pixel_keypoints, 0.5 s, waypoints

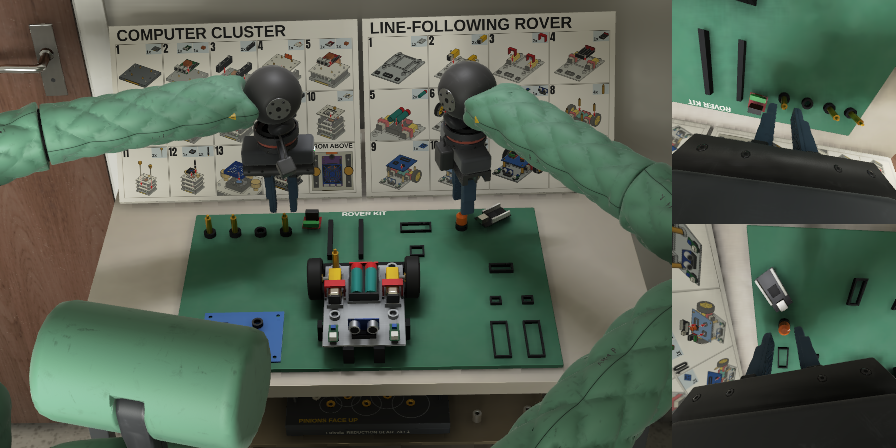R 205 -39 1802, 4 77 64, 24 61 -75, 30. L -85 -34 1807, 5 77 64, -100 3 4, 21. Camera 1190, -4 -77 -64

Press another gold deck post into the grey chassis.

R628372500620449500630476500 L443398510435487509460486509
